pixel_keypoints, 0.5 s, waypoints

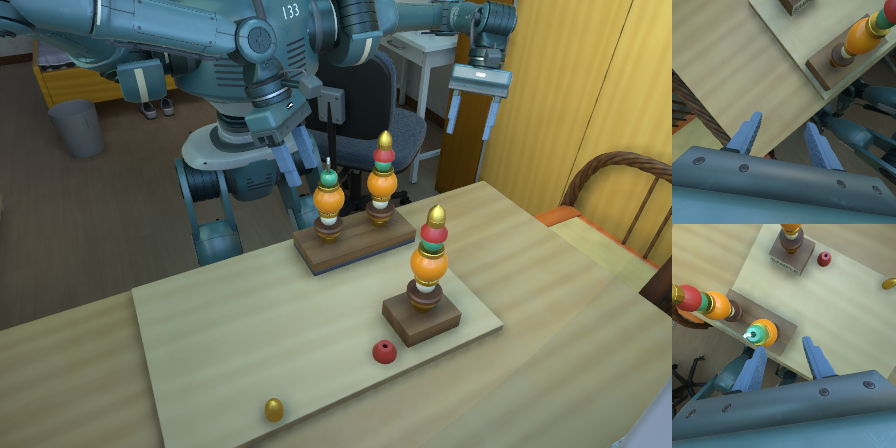R -56 -89 767, 32 82 48, -38 57 -73, 51. L 266 -187 941, -17 95 26, -91 -25 32, 60. Base. Camera 1404, 0 -79 -62

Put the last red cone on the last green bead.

R447405386486486409471533393 L646268500
